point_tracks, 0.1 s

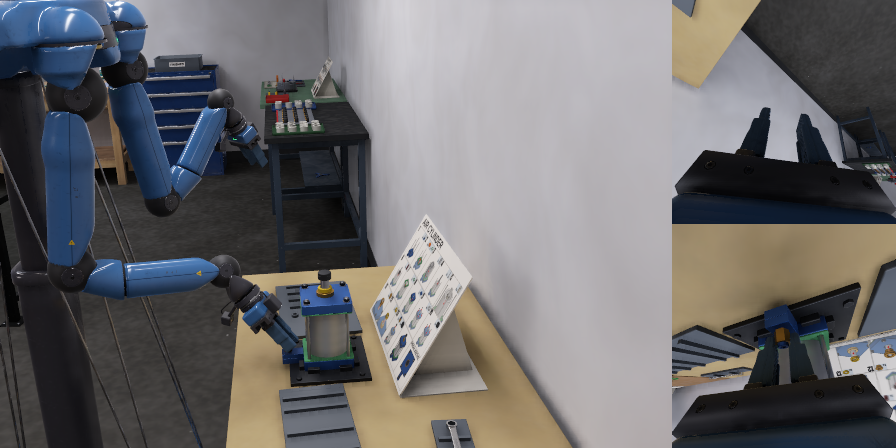R -106 271 1653, 66 74 15, 14 -32 94, 18. L -235 -191 2166, 40 68 61, -69 -22 69, 37. Base. Camera 843, -3 -95 -32
0: (253.5, 303.4, 1.634)
1: (287.1, 345.1, 1.635)
2: (290.5, 337.2, 1.671)
10: (237.5, 129.1, 2.092)
11: (251.0, 158.1, 2.185)
12: (262.6, 161.0, 2.146)
base: (0.000, 0.000, 0.000)

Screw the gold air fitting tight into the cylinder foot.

0: (256.7, 299.8, 1.654)
1: (284.8, 344.8, 1.639)
2: (291.8, 338.1, 1.668)
10: (237.4, 129.1, 2.093)
11: (251.0, 158.1, 2.186)
12: (262.6, 161.0, 2.147)
